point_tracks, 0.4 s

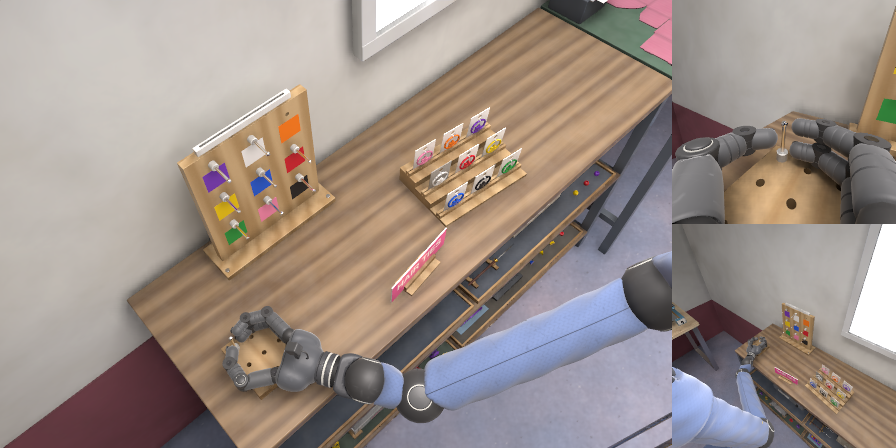R -194 219 1080, -94 -20 27, 32 -81 50, 15, tips 0 -19 159, 15 18 161, -15 18 160. Base. Camera 1069, -5 -55 -83
0: (290.2, 357.7, 1.047)
1: (227.2, 349.1, 1.071)
2: (234.8, 332.1, 1.088)
3: (0.000, -0.019, 0.159)
4: (0.015, 0.018, 0.161)
5: (-0.015, 0.018, 0.160)
base: (0.000, 0.000, 0.000)

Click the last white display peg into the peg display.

0: (290.3, 357.6, 1.047)
1: (228.8, 345.9, 1.074)
2: (233.6, 335.2, 1.085)
3: (0.000, -0.012, 0.159)
4: (0.015, 0.012, 0.161)
5: (-0.015, 0.012, 0.160)
